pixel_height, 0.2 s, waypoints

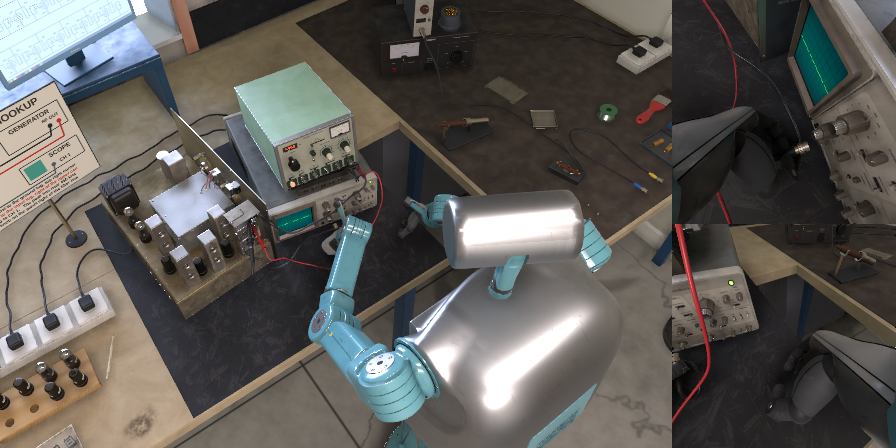R 119 1342 985, -61 78 -13, 27 35 90, 15, tips 17 26 106, 17 68 107, 7 43 74. L -53 1368 994, 20 63 75, 72 -62 32, 1, tips 18 -34 107, 22 -56 108, 6 -45 62. Base. Camera 1389, -4 80 60, 100 5 0

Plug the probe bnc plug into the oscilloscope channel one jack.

R400229048500500500501t500500500m500500500 L339234021500500500499t501495497i498506496m500500500 B500500500
